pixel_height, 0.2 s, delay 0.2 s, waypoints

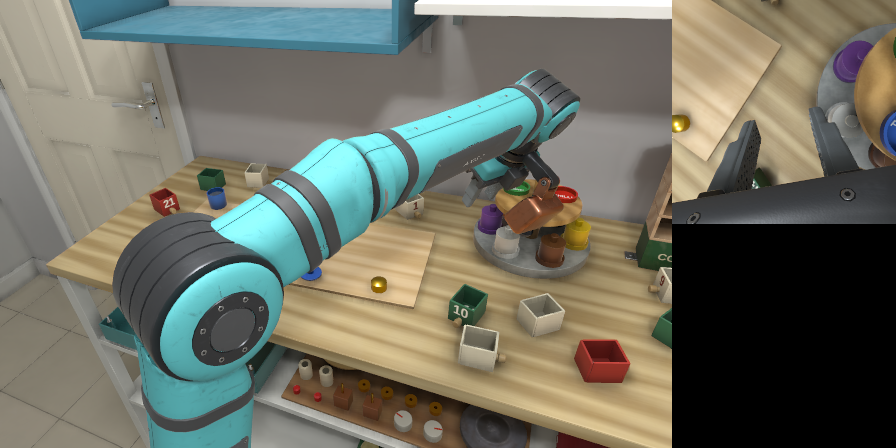R 240 465 748, -19 90 39, 90 0 44, 43. Camera 641, -3 57 82, 100 6 0

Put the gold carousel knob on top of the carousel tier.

R458203166492458495500
